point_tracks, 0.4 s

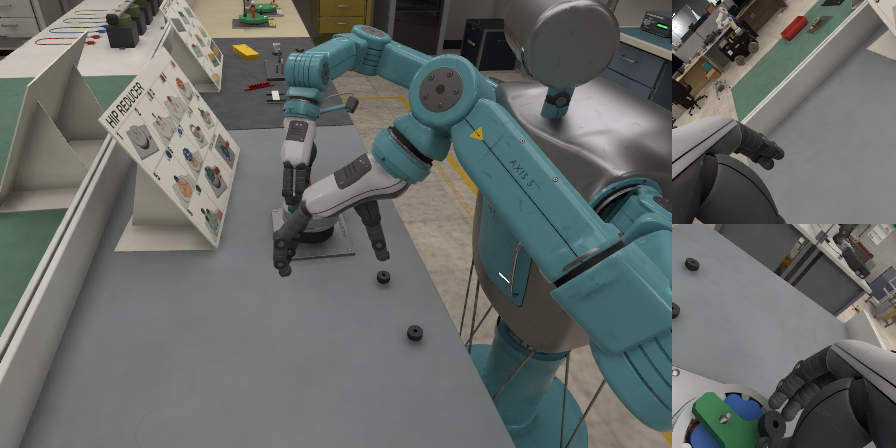R -67 -56 859, -3 81 59, -24 56 -79, 26, tips 15 26 124, 24 67 125, 6 67 125. L -2 38 542, -4 81 58, 98 -7 16, 96, tips 15 12 123, 21 -106 124, 4 -106 125. Base. Camera 1409, 3 -81 -58
0: (298.5, 134.1, 0.788)
1: (303.2, 186.9, 0.877)
2: (295.8, 199.4, 0.841)
3: (0.015, 0.026, 0.124)
4: (0.024, 0.067, 0.125)
5: (0.006, 0.067, 0.125)
10: (337.7, 165.8, 0.472)
11: (380.7, 251.3, 0.552)
12: (284.5, 259.0, 0.533)
13: (0.015, 0.012, 0.123)
14: (0.021, -0.106, 0.124)
15: (0.004, -0.106, 0.125)
base: (0.000, 0.000, 0.000)

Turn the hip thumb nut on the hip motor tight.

0: (298.4, 135.1, 0.788)
1: (292.8, 188.6, 0.873)
2: (306.1, 199.4, 0.844)
3: (0.015, 0.027, 0.124)
10: (337.8, 166.3, 0.472)
11: (380.9, 251.6, 0.552)
12: (284.7, 259.5, 0.533)
